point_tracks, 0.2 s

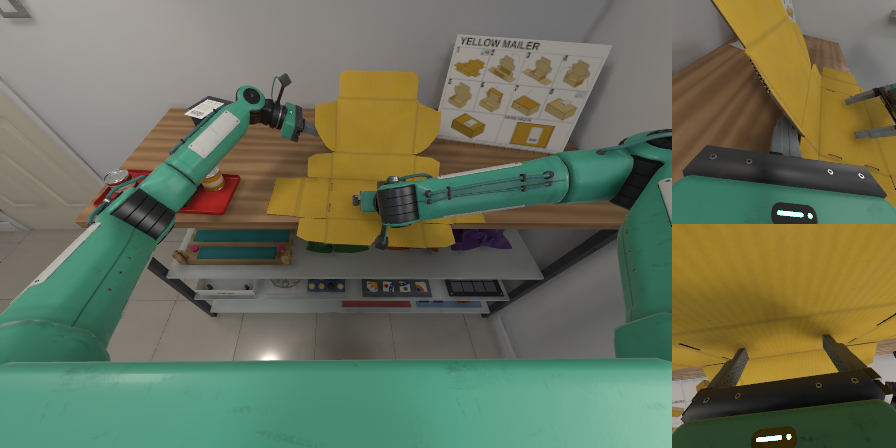R 112 -67 656, -1 -14 99, -100 1 -1, 110. L -36 -265 706, 89 19 40, 11 79 -61, 0. Base. Head 0 52. Camera 1356, 0 -61 -79
0: (386.2, 200.5, 0.537)
1: (400.1, 198.0, 0.656)
2: (352.4, 198.6, 0.655)
10: (282.5, 117.4, 0.658)
11: (323.1, 134.4, 0.700)
12: (322.5, 130.6, 0.712)
base: (0.000, 0.000, 0.000)
head: (-0.006, 0.908)

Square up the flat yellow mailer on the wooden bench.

0: (386.3, 201.6, 0.541)
1: (399.9, 199.8, 0.661)
2: (352.5, 200.0, 0.659)
10: (278.8, 113.0, 0.616)
11: (322.3, 132.3, 0.654)
12: (322.1, 128.2, 0.666)
head: (-0.007, 0.907)
